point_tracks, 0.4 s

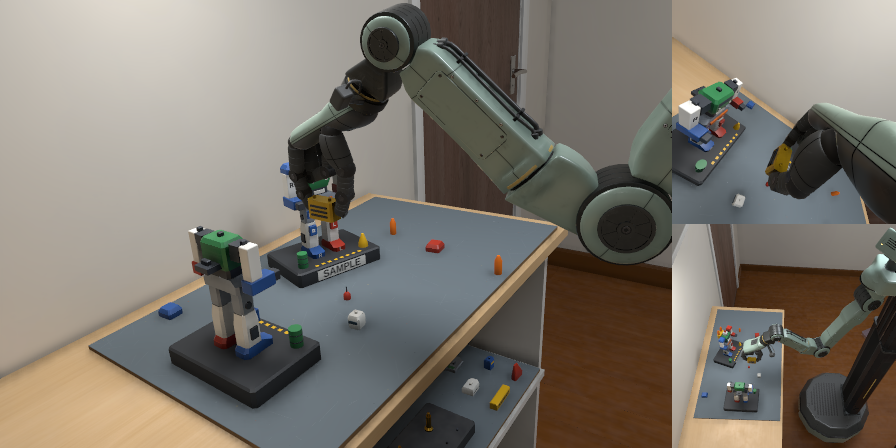R -18 -33 813, 7 92 38, -76 -20 62, 26, tips 19 24 149, 20 85 150, 8 54 76, -14 51 68. Base. Camera 476, -8 -93 -36
0: (316.5, 120.9, 0.768)
1: (334.6, 203.4, 0.799)
2: (311.5, 198.1, 0.827)
3: (0.019, 0.024, 0.149)
4: (0.020, 0.085, 0.150)
5: (0.008, 0.054, 0.076)
6: (-0.014, 0.051, 0.068)
base: (0.000, 0.000, 0.000)

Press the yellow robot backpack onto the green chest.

0: (244.3, 114.2, 0.697)
1: (262.8, 204.2, 0.732)
2: (247.1, 200.2, 0.751)
3: (0.021, 0.045, 0.144)
4: (0.022, 0.066, 0.145)
